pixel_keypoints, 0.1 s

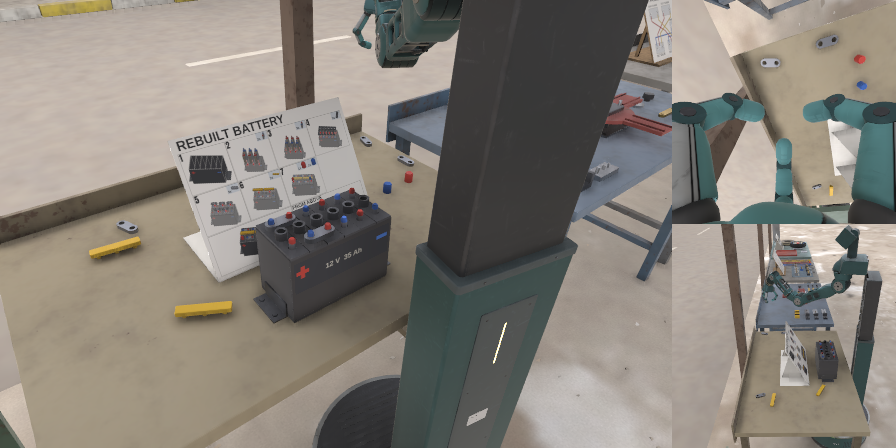R 120 -492 1317, -1 80 60, -17 60 -79, 44, tips 0 -31 137, 26 15 137, -26 15 137. Base. Camera 664, 1 -82 -57

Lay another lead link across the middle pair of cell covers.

R544170502543234500540243505t500499500i500500500m499500500 B500500500
